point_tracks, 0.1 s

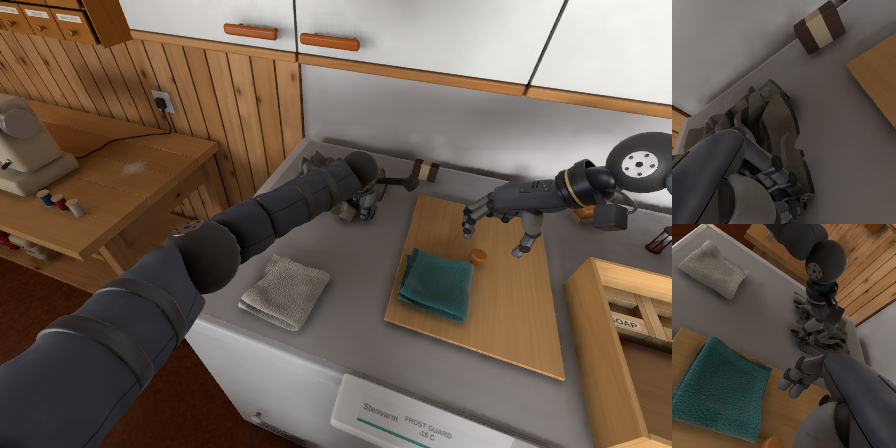R 279 29 544, -2 71 70, -82 -41 39, 67, tips 15 6 125, 23 88 125, 6 88 125, -10 40 66, -21 39 59. L 71 -30 779, -2 71 70, -17 69 -70, 0, tips 15 -36 125, 25 -49 125, 7 -50 126, -10 -40 64, -21 -39 57. Base. Head 0 45. Camera 542, 2 -71 -71
0: (523.3, 185.4, 0.459)
1: (518.3, 250.3, 0.527)
2: (468.2, 229.0, 0.561)
3: (0.015, 0.006, 0.125)
4: (0.023, 0.088, 0.125)
5: (0.006, 0.088, 0.125)
6: (-0.010, 0.040, 0.066)
7: (-0.021, 0.039, 0.059)
10: (367.7, 172.0, 0.695)
11: (362.6, 213.7, 0.772)
12: (363.4, 208.5, 0.786)
13: (0.015, -0.036, 0.125)
14: (0.025, -0.049, 0.125)
15: (0.007, -0.050, 0.126)
16: (-0.010, -0.040, 0.064)
17: (-0.021, -0.039, 0.057)
base: (0.000, 0.000, 0.000)
head: (0.000, 0.784)

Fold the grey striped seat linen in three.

0: (522.9, 185.2, 0.460)
1: (518.0, 250.0, 0.528)
2: (468.0, 228.7, 0.562)
6: (-0.010, 0.041, 0.066)
7: (-0.021, 0.040, 0.059)
10: (367.3, 173.2, 0.698)
11: (362.2, 214.7, 0.775)
12: (363.1, 209.5, 0.789)
13: (0.021, -0.084, 0.097)
14: (0.017, -0.028, 0.114)
15: (0.003, -0.026, 0.110)
16: (-0.010, -0.040, 0.060)
17: (-0.020, -0.040, 0.055)
head: (0.001, 0.783)
